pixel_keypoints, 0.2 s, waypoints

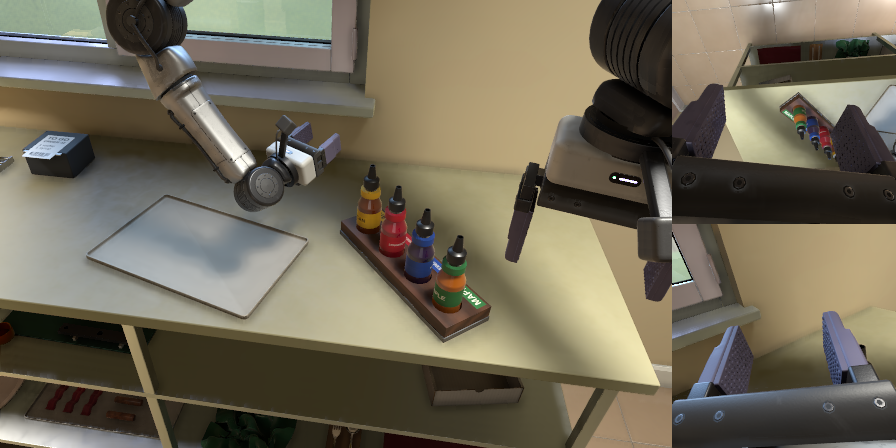R -31 -167 996, 62 -61 49, 77 40 -49, 63. L 199 25 407, -3 80 60, -92 -26 31, 94. Base. Camera 718, 2 -80 -60

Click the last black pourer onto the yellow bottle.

R425417499447353507490380491 L804340501 B500500500
